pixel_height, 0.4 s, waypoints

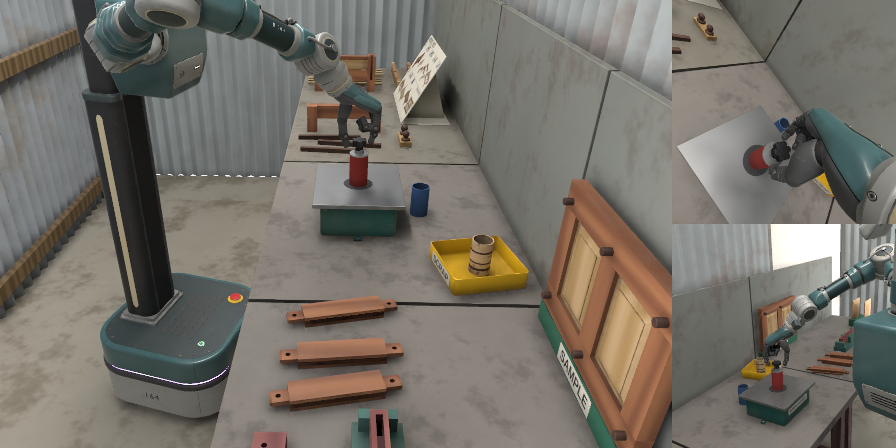R 56 441 1179, 0 100 -1, 92 0 39, 28, tips 15 17 125, 15 76 126, 6 43 74, -10 41 66, -21 39 59. Base. Camera 634, 1 48 87, 100 -1 0

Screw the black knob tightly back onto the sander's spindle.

R359139193500441500501t500500500i500500500m500500500l500500500 B500500500
